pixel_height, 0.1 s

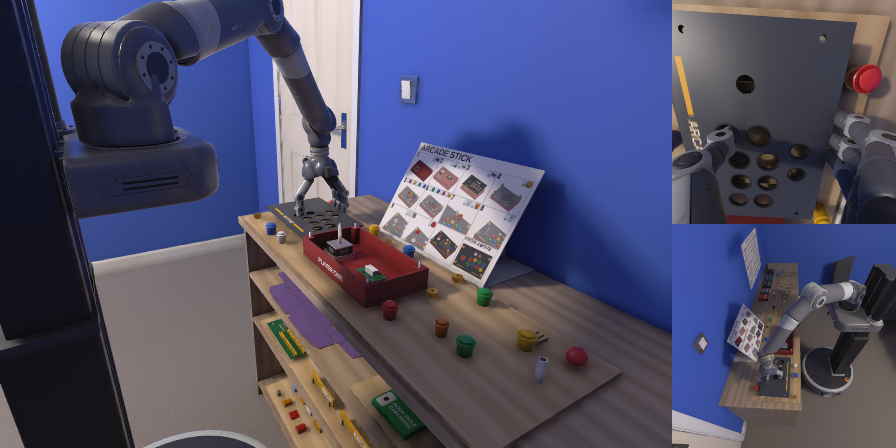R -49 427 1228, 0 100 0, 87 0 49, 117, tips 0 -70 177, 30 70 179, 0 70 179, -30 70 179. Base. Camera 477, 0 36 93, 100 -1 0

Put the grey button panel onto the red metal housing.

R320201079500500500485t500527500i500487501m500485501r500486501
